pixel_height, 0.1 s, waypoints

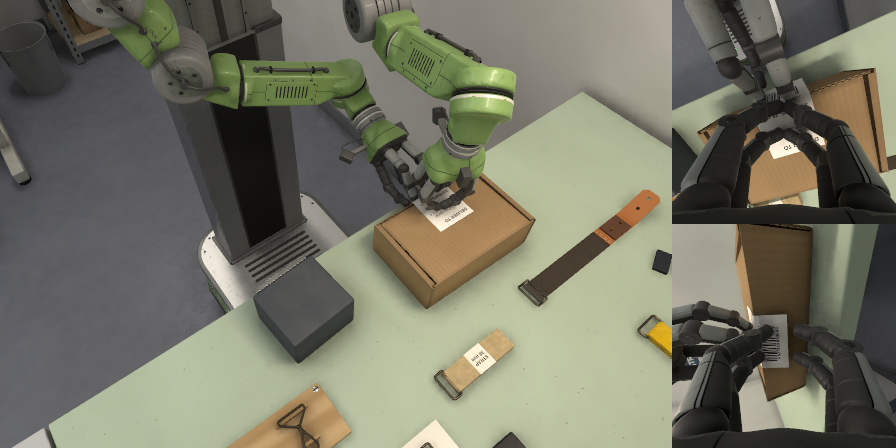R 139 733 594, 51 39 -77, -20 92 33, 21, tips 18 -19 147, 18 18 146, -18 19 146, -18 -33 149. L 169 692 555, -7 99 14, 97 4 22, 0, tips 18 6 146, 18 -7 146, -18 -6 146, -18 7 145. Base. Camera 785, -1 81 58, 100 1 0

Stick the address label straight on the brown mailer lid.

R414196045501500503501t500500500i500500500m500500500r500538488 L434191093500500500500t500496497i500507496m500507497r500494497 B500500500
